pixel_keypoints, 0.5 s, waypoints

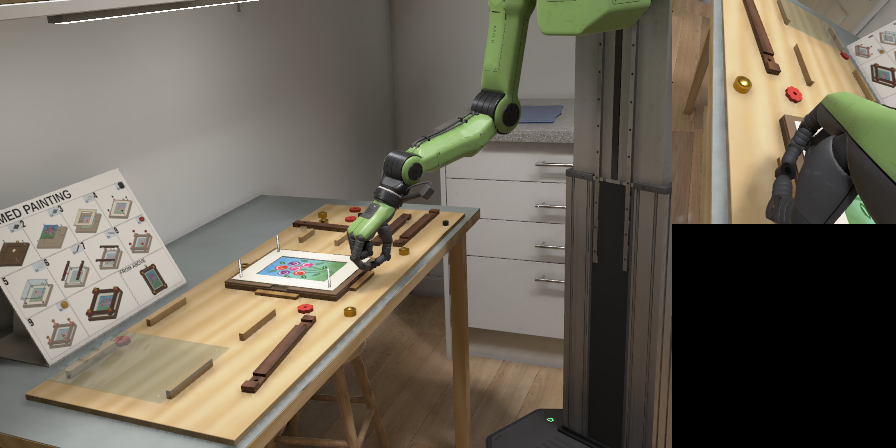R 75 93 1663, 7 95 30, -85 22 -49, 3, tips 18 33 106, 19 59 108, 6 44 68, -10 41 60. Base. Camera 648, -7 -95 -30

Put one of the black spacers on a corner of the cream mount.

R489471478497554477490557480t500503498i501496498m500501497r500501498 B500500500
